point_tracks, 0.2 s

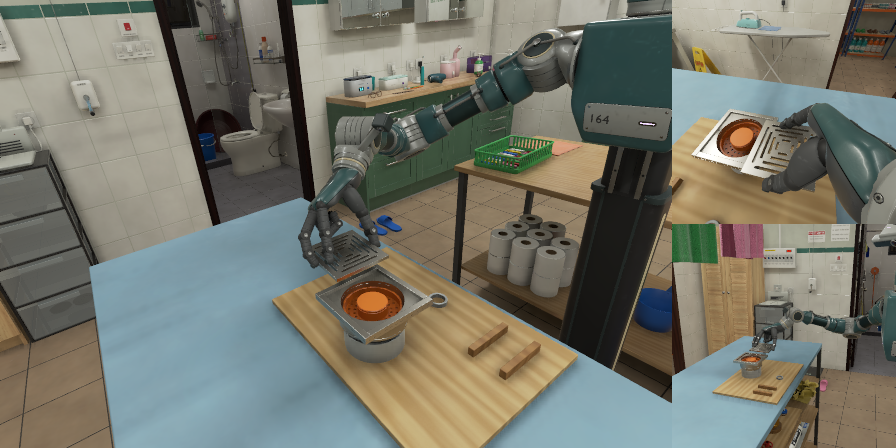R 22 39 607, 32 94 -13, -86 23 -45, 86, tips 15 -1 125, 23 92 128, 5 109 125, -11 43 56, -22 42 51. Base. Camera 434, -9 -89 -45
0: (324.8, 179.0, 0.622)
1: (375.0, 238.8, 0.631)
2: (319.8, 256.0, 0.583)
3: (0.015, -0.001, 0.125)
4: (0.023, 0.092, 0.128)
5: (0.005, 0.109, 0.125)
6: (-0.011, 0.043, 0.056)
7: (-0.022, 0.042, 0.051)
base: (0.000, 0.000, 0.000)

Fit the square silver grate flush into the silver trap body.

0: (335.6, 176.9, 0.570)
1: (383.2, 244.4, 0.583)
2: (333.1, 260.7, 0.540)
3: (0.015, 0.017, 0.126)
5: (0.006, 0.092, 0.126)
6: (-0.011, 0.043, 0.055)
